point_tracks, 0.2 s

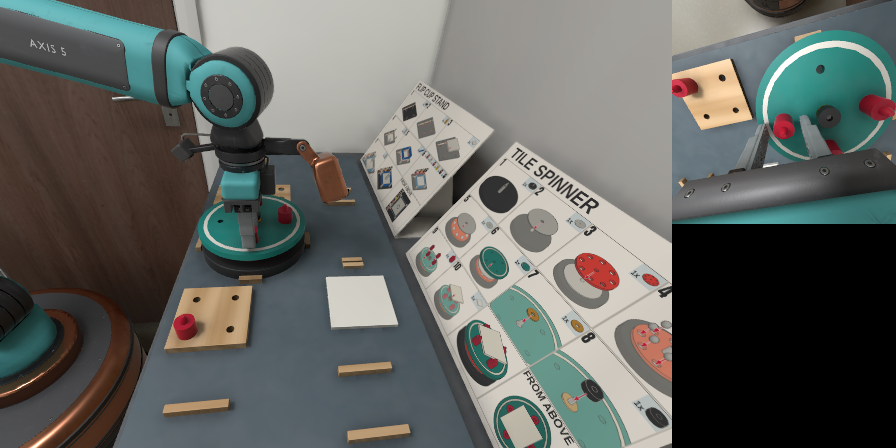R -143 11 521, -7 81 59, -13 -59 80, 44. Base. Camera 422, 7 -80 -59
0: (241.9, 163.4, 0.451)
1: (247.5, 241.8, 0.496)
2: (250.8, 218.4, 0.547)
base: (0.000, 0.000, 0.000)

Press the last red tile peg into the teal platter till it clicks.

0: (241.1, 154.7, 0.443)
1: (247.0, 235.2, 0.488)
2: (250.4, 212.0, 0.539)
